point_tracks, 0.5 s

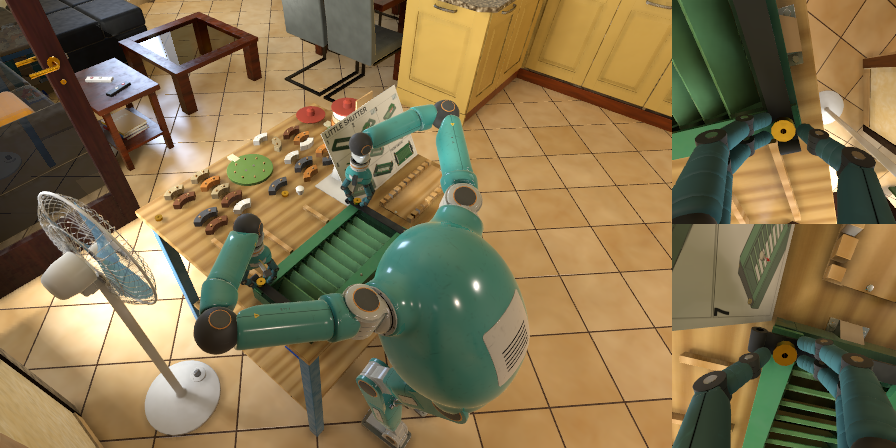R 74 -87 1480, -1 67 74, 93 28 -25, 29, tips 0 -23 146, 12 23 147, -12 22 147. L -221 166 1251, 0 67 74, -85 40 -36, 28, tips 0 23 146, 12 -22 147, -12 -22 147. Base. Camera 1122, 0 -67 -74
0: (357.8, 171.6, 1.392)
1: (349.7, 196.1, 1.486)
2: (362.8, 199.9, 1.474)
3: (0.000, -0.023, 0.146)
4: (0.012, 0.023, 0.147)
5: (-0.012, 0.022, 0.147)
10: (253.7, 254.3, 1.163)
11: (252.2, 283.2, 1.243)
12: (267.0, 276.0, 1.260)
13: (0.000, 0.023, 0.146)
14: (0.012, -0.022, 0.147)
15: (-0.012, -0.022, 0.147)
base: (0.000, 0.000, 0.000)

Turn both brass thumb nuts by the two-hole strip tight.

0: (357.6, 172.2, 1.392)
1: (352.9, 198.5, 1.481)
2: (359.2, 198.4, 1.481)
3: (0.000, -0.003, 0.139)
4: (0.012, 0.007, 0.142)
5: (-0.012, 0.006, 0.142)
10: (254.0, 255.0, 1.163)
11: (257.4, 282.9, 1.246)
12: (262.3, 277.8, 1.258)
13: (0.000, 0.005, 0.139)
14: (0.012, -0.007, 0.143)
15: (-0.012, -0.007, 0.143)
